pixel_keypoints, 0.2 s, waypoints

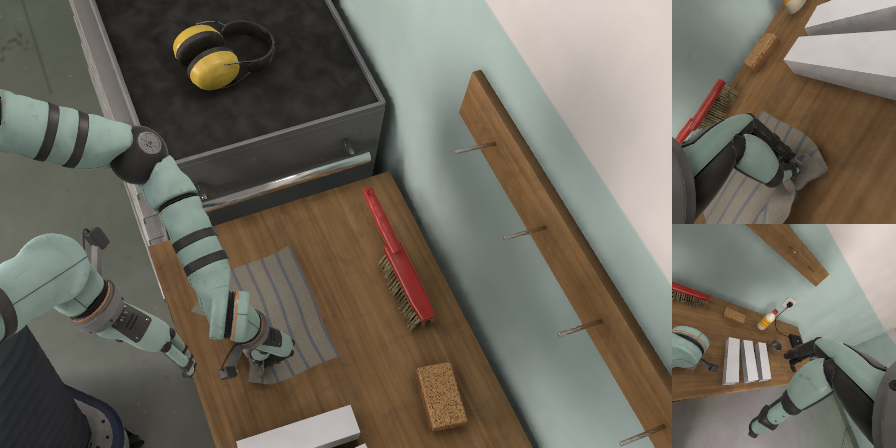R -232 163 1077, -7 49 87, 92 37 -13, 81, tips 13 -10 103, 18 89 104, 3 90 105. L -120 241 1470, -27 50 82, -95 -2 -31, 0, tips 11 -25 104, 16 -36 103, 4 -35 103. Camera 2244, 7 -49 -87

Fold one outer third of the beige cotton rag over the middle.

R307631501285666501354710500 L433661497419702500439700500t501507500i502480503m499480503
